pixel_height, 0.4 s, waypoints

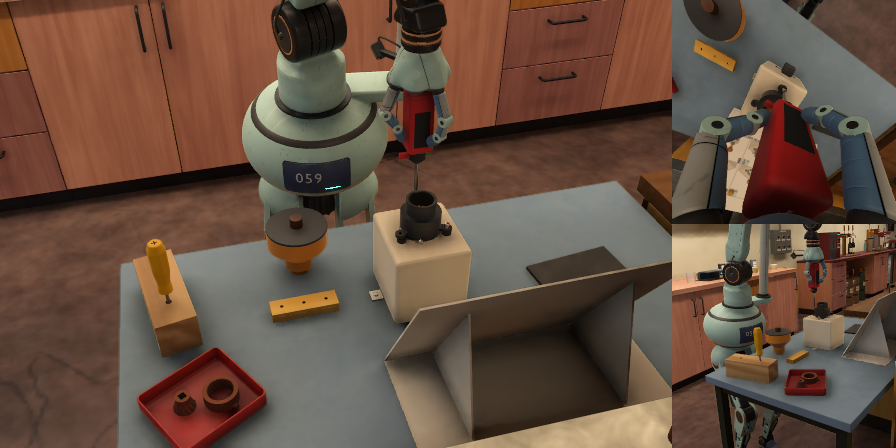R 114 582 997, 0 100 1, 98 0 22, 41, tips 0 -25 146, 25 16 146, -26 16 146. Base. Camera 886, -2 61 79, 100 3 0

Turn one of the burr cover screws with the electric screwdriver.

R416127312500500500485t500521490i461485476m538483476 B500500500
